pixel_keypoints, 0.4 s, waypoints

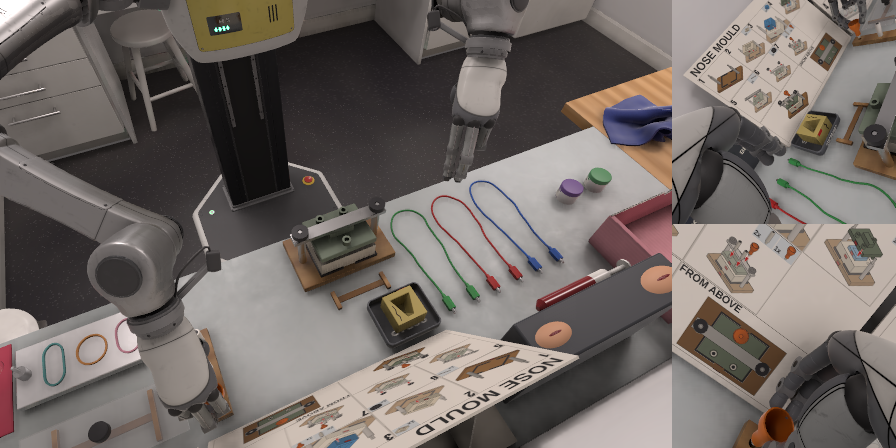R -179 240 616, -1 59 81, 42 73 -53, 26, tips 15 29 134, 25 72 135, 7 71 136, -11 43 68. L 201 -130 733, -1 59 81, 17 -79 59, 104, tips 9 10 133, 25 -112 135, 7 -112 135, -11 -44 71. Base. Camera 716, 1 -59 -81

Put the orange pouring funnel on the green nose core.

R357645413377684421382716432t500509498i500496499m500495498r500501495 L635296500t500500500i500501500m500500500r500500499 B500500500
